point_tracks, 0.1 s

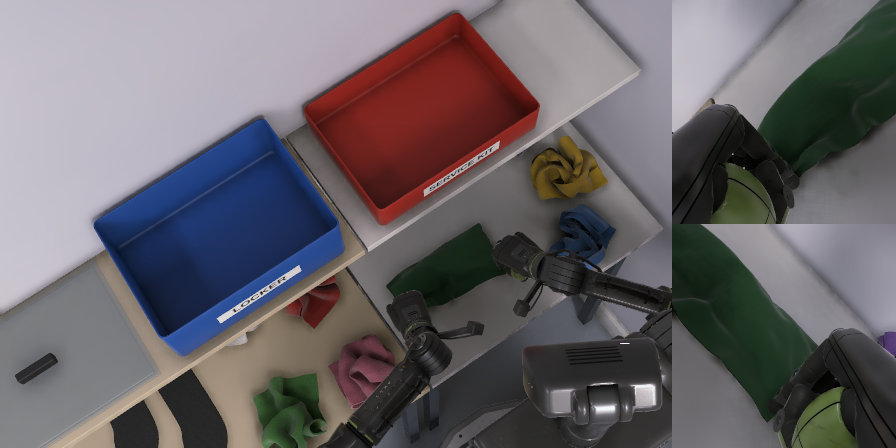R 353 91 2002, 0 27 96, -71 -68 19, 0, tips 21 44 80, 17 47 124, 7 44 74, -10 40 66, -22 38 60. L 164 190 1981, 5 25 97, 33 91 -25, 0, tips 21 -44 81, 17 -48 125, 6 -43 74, -10 -40 66, -23 -39 60. Base. Camera 1932, -10 -37 -92
0: (512.2, 252.2, 1.886)
1: (505.6, 269.2, 2.000)
2: (498.5, 262.7, 2.004)
3: (0.021, 0.044, 0.080)
4: (0.017, 0.047, 0.124)
5: (0.007, 0.044, 0.074)
6: (-0.010, 0.040, 0.066)
7: (-0.022, 0.038, 0.060)
10: (415.6, 304.3, 1.865)
11: (415.3, 318.3, 1.979)
12: (412.0, 309.3, 1.984)
13: (0.021, -0.044, 0.081)
14: (0.017, -0.048, 0.125)
15: (0.006, -0.043, 0.074)
16: (-0.010, -0.040, 0.066)
17: (-0.023, -0.039, 0.060)
base: (0.000, 0.000, 0.000)

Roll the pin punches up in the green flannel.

0: (513.3, 253.2, 1.887)
1: (506.6, 270.1, 2.001)
2: (499.6, 263.6, 2.005)
4: (0.016, 0.049, 0.125)
6: (-0.010, 0.039, 0.066)
10: (416.6, 305.9, 1.866)
11: (415.8, 320.1, 1.979)
12: (412.4, 311.1, 1.984)
13: (0.021, -0.044, 0.080)
14: (0.016, -0.048, 0.124)
17: (-0.022, -0.038, 0.060)
